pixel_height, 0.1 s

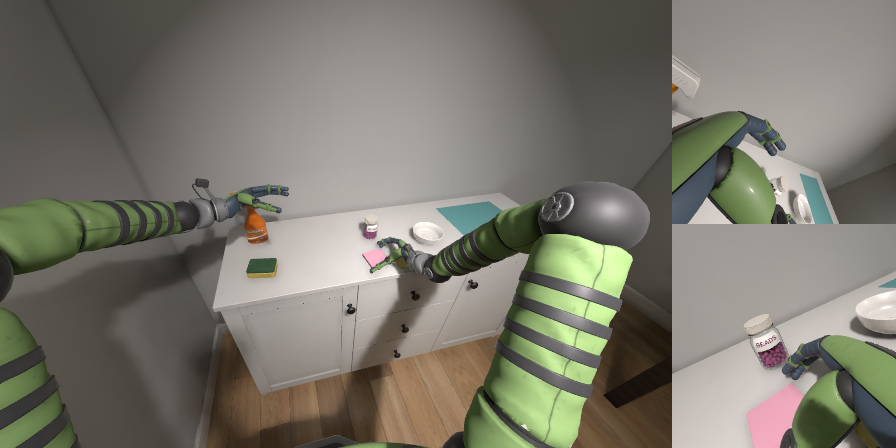R 152 622 640, -73 61 31, 35 -6 94, 118, tips 15 -28 141, 23 110 144, 6 110 144. L -158 356 598, 99 10 4, 6 -14 -99, 118, tips 15 27 141, 23 -110 144, 6 -110 144. Camera 638, 0 59 80, 100 0 0

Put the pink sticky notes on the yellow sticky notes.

R376256013 L280199282500500500500
